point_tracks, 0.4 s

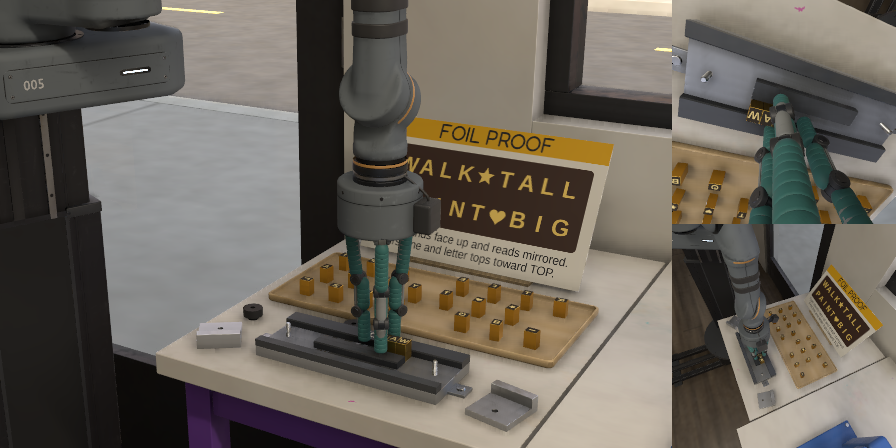R 53 134 1253, 1 94 34, -86 18 -48, 27. Camera 587, -1 -94 -34
0: (378.9, 240.8, 1.213)
1: (394.5, 328.2, 1.264)
2: (362.7, 337.1, 1.242)

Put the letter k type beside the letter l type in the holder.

0: (379.3, 225.0, 1.209)
1: (396.6, 312.6, 1.262)
2: (361.6, 322.4, 1.237)
